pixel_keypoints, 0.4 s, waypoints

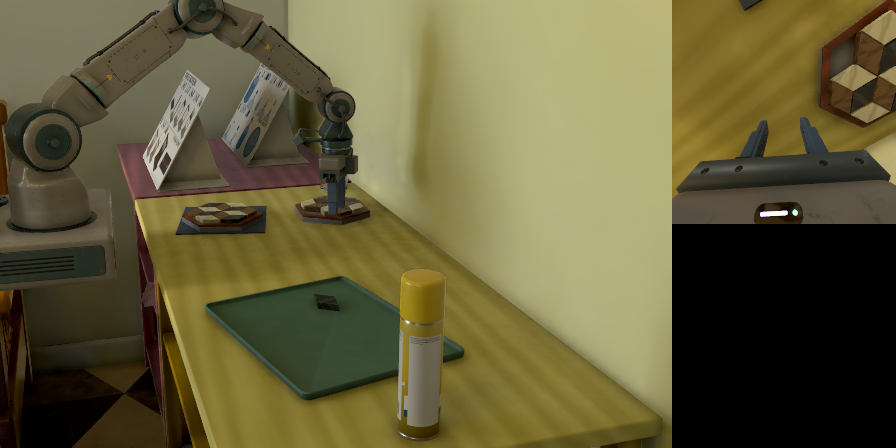R 2 -41 1898, 1 95 31, 27 -30 91, 45. Base. Camera 592, 0 -95 -30

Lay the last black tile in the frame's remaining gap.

R496416419493508419502494421 B500500500
